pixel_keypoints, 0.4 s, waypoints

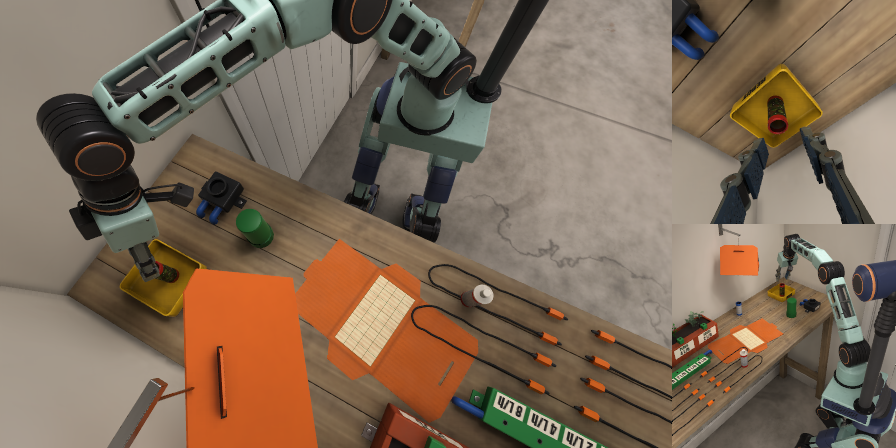R -340 61 549, -29 54 79, 60 75 -29, 46. Base. Camera 668, -3 -34 -94

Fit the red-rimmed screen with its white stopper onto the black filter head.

R384486484370531478404575476
